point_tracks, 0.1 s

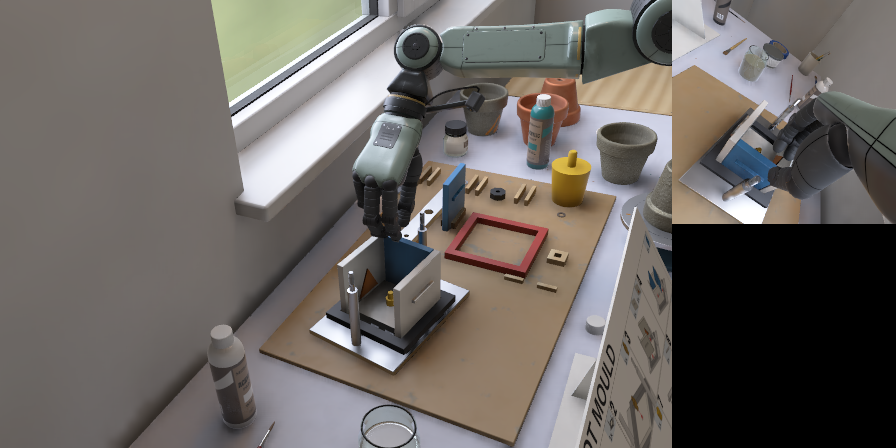R 93 0 1045, 8 85 53, -56 48 -68, 20, tips 20 34 148, 30 74 149, 8 74 150, -13 51 69. Camera 1478, -7 -83 -55
0: (392.0, 153.5, 0.982)
1: (401.2, 217.0, 1.059)
2: (388.2, 229.3, 1.032)
3: (0.020, 0.034, 0.148)
4: (0.030, 0.074, 0.149)
5: (0.008, 0.074, 0.150)
6: (-0.013, 0.051, 0.069)

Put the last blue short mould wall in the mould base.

0: (393.2, 136.5, 0.971)
1: (404.6, 200.4, 1.051)
2: (386.9, 215.5, 1.017)
3: (0.019, 0.031, 0.148)
4: (0.030, 0.080, 0.149)
5: (0.008, 0.081, 0.150)
6: (-0.013, 0.049, 0.077)
